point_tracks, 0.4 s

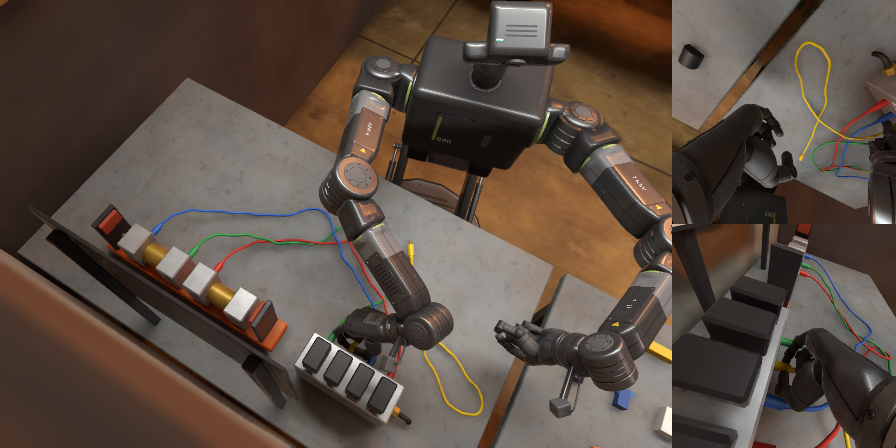R 33 269 1032, -22 68 70, -80 -54 28, 1, tips 16 35 106, 19 58 108, 7 45 62, -10 43 56, -22 42 51. L 311 208 955, -73 -39 56, -32 -53 -78, 14, tips 17 -26 107, 18 -68 108, 6 -43 74, -10 -41 66, -21 -39 60. Base. Camera 1943, 2 -44 -90
0: (365.3, 318.3, 0.948)
1: (354.5, 352.2, 1.029)
2: (346.4, 346.1, 1.035)
3: (0.016, 0.035, 0.106)
4: (0.019, 0.058, 0.108)
5: (0.007, 0.045, 0.062)
6: (-0.010, 0.043, 0.056)
7: (-0.022, 0.042, 0.051)
10: (553.2, 362.2, 0.887)
11: (492.7, 325.5, 0.941)
12: (493.7, 331.8, 0.968)
13: (0.017, -0.026, 0.107)
14: (0.018, -0.068, 0.108)
15: (0.006, -0.043, 0.074)
16: (-0.010, -0.041, 0.066)
17: (-0.021, -0.039, 0.060)
base: (0.000, 0.000, 0.000)

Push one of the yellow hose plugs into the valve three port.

0: (366.1, 317.1, 0.949)
1: (356.1, 351.7, 1.029)
2: (346.3, 344.3, 1.036)
3: (0.016, 0.032, 0.106)
4: (0.019, 0.061, 0.108)
6: (-0.010, 0.043, 0.055)
7: (-0.021, 0.042, 0.051)
10: (553.2, 361.9, 0.887)
11: (492.7, 325.2, 0.941)
12: (493.8, 331.5, 0.968)
15: (0.006, -0.044, 0.073)
